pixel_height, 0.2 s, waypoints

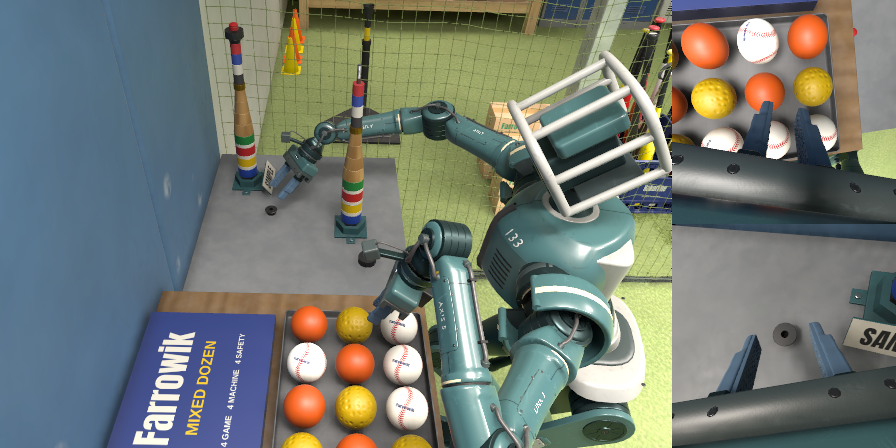R -138 955 1232, -63 71 -30, -42 0 91, 52. L 90 736 616, -39 91 14, 34 0 94, 24. Base. Camera 1030, 2 66 75, 100 -2 0

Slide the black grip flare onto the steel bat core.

R276191067500499501500 L377309294 B500500500
